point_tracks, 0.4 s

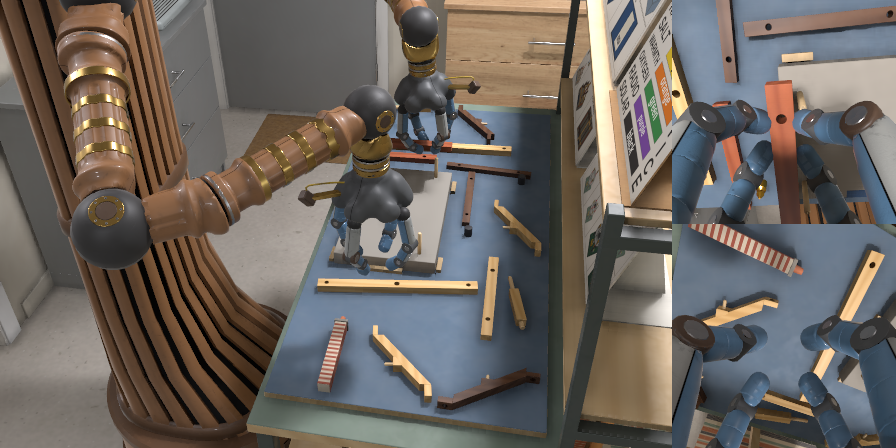R 67 53 1333, 6 79 61, 54 -54 65, 48, tips 0 -34 179, 34 0 179, 0 34 179, -34 0 179. L 213 -186 1746, 15 79 60, 46 48 -75, 26, tips 0 23 179, 26 -3 179, 2 -23 178, -27 1 178. Base. Camera 1052, -5 -79 -61
0: (371.4, 197.7, 1.260)
1: (363.1, 264.8, 1.311)
2: (383.0, 242.9, 1.355)
3: (0.000, -0.034, 0.179)
4: (0.034, 0.000, 0.179)
5: (0.000, 0.034, 0.179)
6: (-0.034, 0.000, 0.179)
10: (423.9, 95.0, 1.674)
11: (433.6, 145.7, 1.729)
12: (422.5, 137.5, 1.763)
13: (0.000, 0.023, 0.179)
14: (0.026, -0.003, 0.179)
15: (0.002, -0.023, 0.178)
16: (-0.027, 0.001, 0.178)
base: (0.000, 0.000, 0.000)

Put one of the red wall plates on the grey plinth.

0: (371.9, 198.3, 1.260)
1: (363.6, 265.4, 1.311)
2: (383.5, 243.4, 1.355)
3: (0.000, -0.034, 0.178)
10: (421.7, 102.3, 1.665)
11: (429.8, 151.8, 1.724)
12: (422.3, 146.2, 1.748)
13: (0.001, 0.015, 0.175)
14: (0.018, 0.004, 0.175)
15: (-0.005, -0.014, 0.174)
16: (-0.022, -0.004, 0.176)
